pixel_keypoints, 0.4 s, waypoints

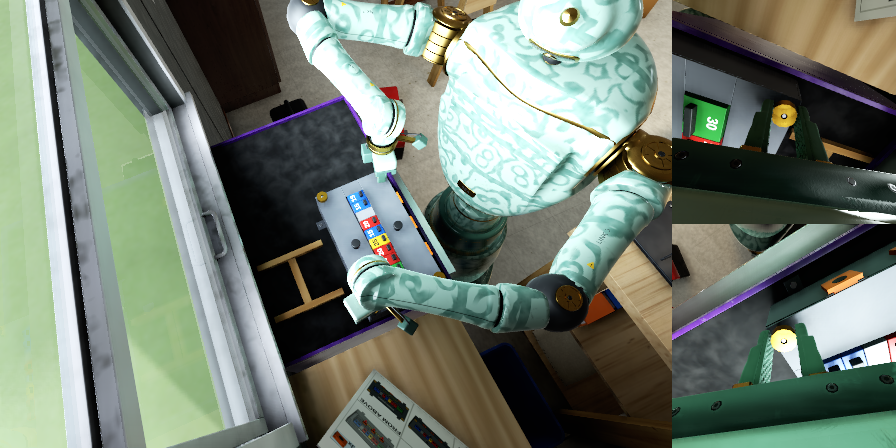R 112 -131 937, 8 40 91, 15 90 -41, 26. L 82 180 803, 9 40 91, -85 51 -14, 24. Base. Camera 907, -8 -40 -91

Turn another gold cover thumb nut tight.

R544381501545419493540426509 L537605502529617511544627493 B500500500
